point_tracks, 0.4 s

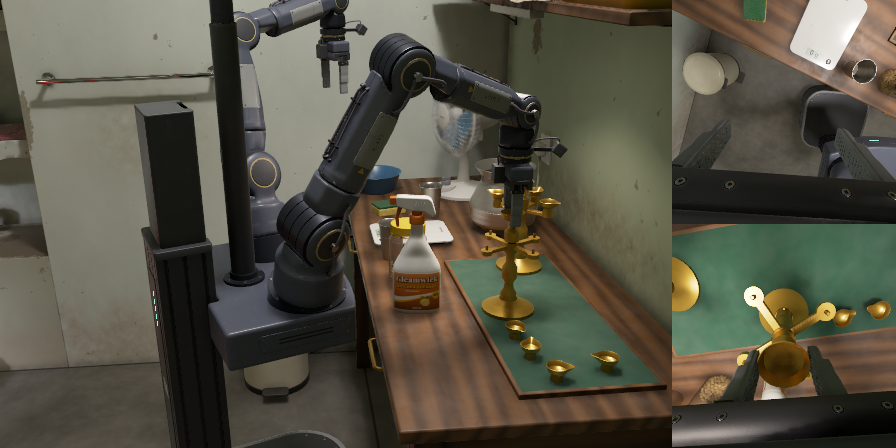R 369 -16 1480, 3 94 34, 1 34 -94, 49. L -3 -375 1921, 3 94 34, 39 30 -87, 110. Base. Camera 727, -3 -94 -34
0: (514.3, 160.0, 1.439)
1: (507.2, 210.3, 1.512)
2: (515.2, 221.0, 1.447)
10: (332.4, 39.7, 1.880)
11: (343.5, 88.2, 1.864)
12: (324.8, 82.1, 1.977)
base: (0.000, 0.000, 0.000)

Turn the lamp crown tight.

0: (514.8, 161.1, 1.441)
1: (520.7, 213.5, 1.498)
2: (502.4, 219.8, 1.465)
10: (332.4, 39.7, 1.880)
11: (343.5, 88.2, 1.864)
12: (324.9, 82.1, 1.977)
